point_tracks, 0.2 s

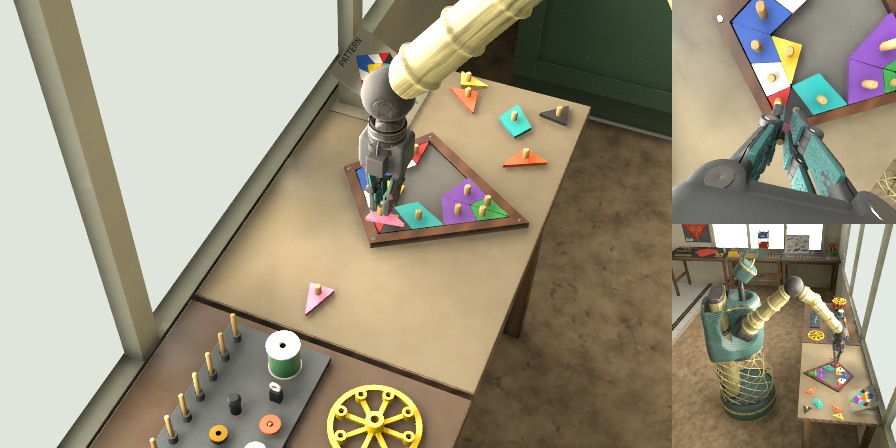R 85 -46 1662, 1 68 73, 90 32 -31, 11. Base. Camera 1281, -2 -67 -74
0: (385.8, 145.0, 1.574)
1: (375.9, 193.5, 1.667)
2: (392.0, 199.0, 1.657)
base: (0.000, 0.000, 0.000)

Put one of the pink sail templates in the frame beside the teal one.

0: (416.3, 132.9, 1.593)
1: (407.8, 180.2, 1.688)
2: (419.1, 187.8, 1.675)
